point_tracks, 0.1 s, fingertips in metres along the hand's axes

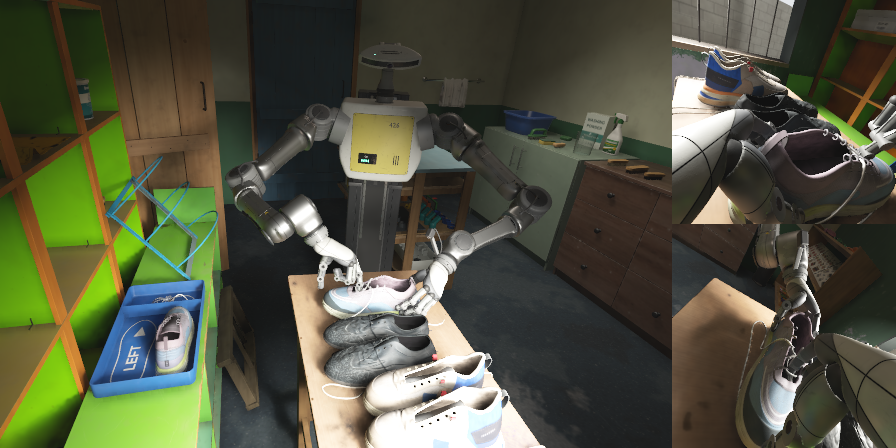R 10 167 1045, -4 93 36, 98 10 -15, 59, tips 10 0 134, 16 103 135, 7 47 80, -11 43 72. L 175 206 1047, -80 53 27, 2 -43 90, 66, tips 12 -8 134, 26 -91 135, 7 -91 135, -11 -92 131. Base. Camera 869, 5 -90 -43
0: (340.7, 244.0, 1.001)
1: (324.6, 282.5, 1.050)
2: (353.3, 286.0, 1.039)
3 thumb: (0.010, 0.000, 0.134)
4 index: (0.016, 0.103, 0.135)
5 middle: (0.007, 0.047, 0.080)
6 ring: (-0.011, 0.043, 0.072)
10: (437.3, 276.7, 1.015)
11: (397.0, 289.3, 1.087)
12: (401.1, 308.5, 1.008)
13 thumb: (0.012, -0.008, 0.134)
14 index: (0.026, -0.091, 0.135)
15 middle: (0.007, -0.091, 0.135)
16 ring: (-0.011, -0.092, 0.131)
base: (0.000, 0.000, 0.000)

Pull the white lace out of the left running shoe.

0: (348.8, 243.1, 0.993)
1: (325.0, 278.1, 1.043)
2: (353.1, 285.9, 1.037)
3 thumb: (0.011, 0.000, 0.134)
4 index: (0.016, 0.102, 0.135)
10: (436.7, 279.4, 1.019)
11: (396.9, 293.4, 1.084)
12: (400.2, 309.3, 1.019)
13 thumb: (0.016, -0.054, 0.124)
14 index: (0.023, -0.064, 0.131)
15 middle: (0.006, -0.076, 0.132)
16 ring: (-0.011, -0.085, 0.131)
